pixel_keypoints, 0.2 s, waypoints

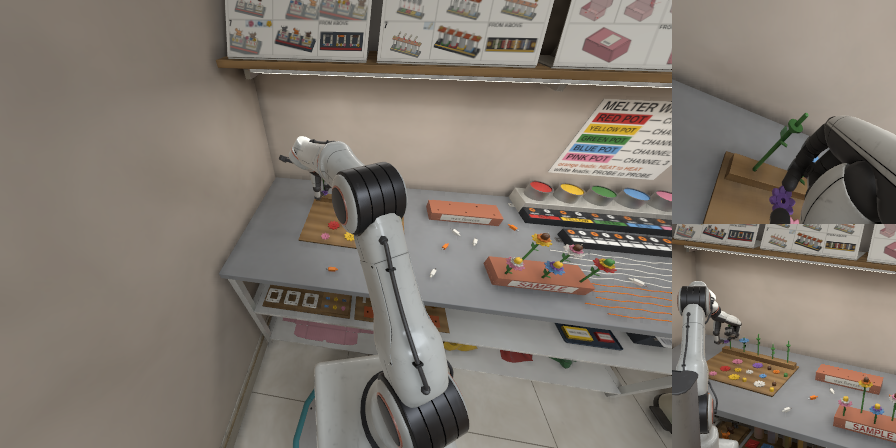R -47 -129 971, 1 71 71, 49 -62 62, 12, tips 24 42 154, 25 87 156, 9 64 89, -14 61 80, -31 59 72. Base. Camera 688, 0 -71 -71

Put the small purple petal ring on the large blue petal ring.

R491412498490450502492446495t501505498i501495498m500500500r500500500l501500500 B500500500
